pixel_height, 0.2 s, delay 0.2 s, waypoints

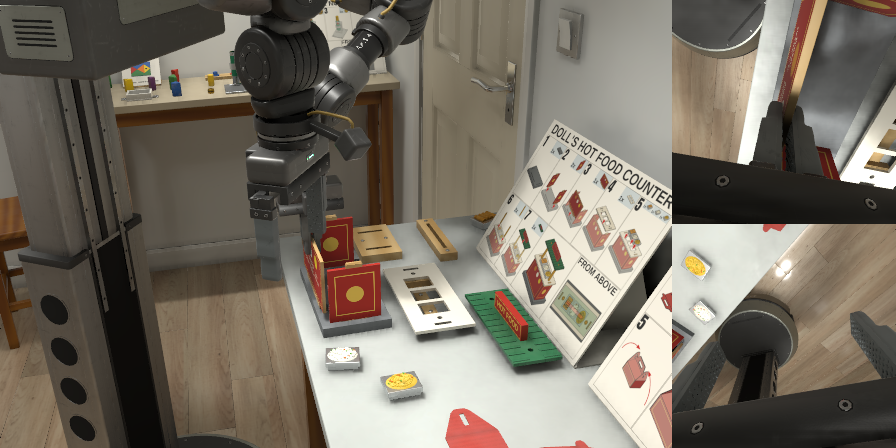R -60 362 732, 0 100 0, -38 0 -93, 110. L -66 571 1147, 0 100 0, 98 0 21, 5. Base. Camera 691, -2 42 91, 100 4 0

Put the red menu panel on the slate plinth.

R295243329 L317245118500500500495 B500500500
